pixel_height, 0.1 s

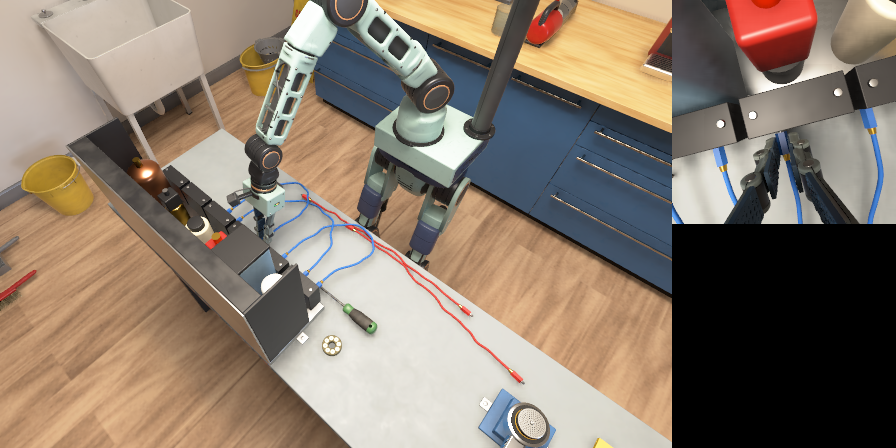R -217 906 594, -14 98 -17, -75 1 66, 13. Base. Camera 976, -2 82 57, 100 2 0

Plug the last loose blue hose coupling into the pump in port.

R256239075496500505487 B500500500
